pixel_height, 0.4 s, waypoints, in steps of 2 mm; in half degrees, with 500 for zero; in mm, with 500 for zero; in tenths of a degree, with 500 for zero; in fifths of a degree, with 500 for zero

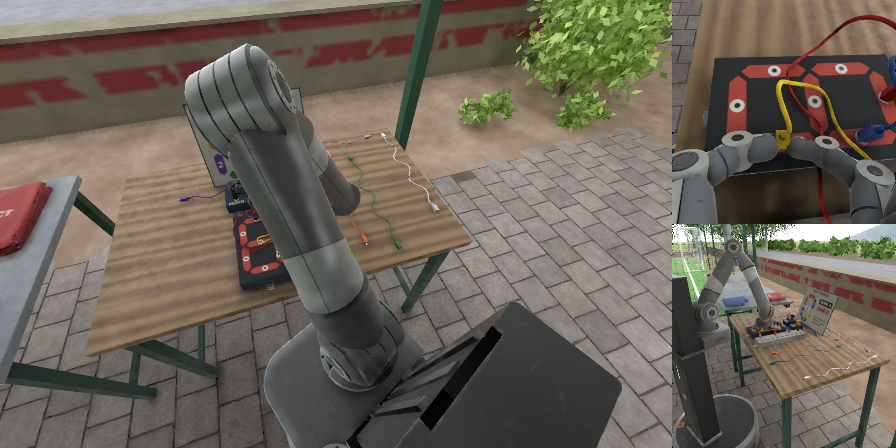R -181 697 442, -69 71 -10, -17 -4 98, 7, tips 0 -18 158, 30 127 155, 0 13 160, -30 126 155. Base. Head -41 53. Camera 1560, 0 80 60, 100 0 0

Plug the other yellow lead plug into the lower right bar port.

R278247425500500500493t500523483i500500500m500463471r500500500 B500500500
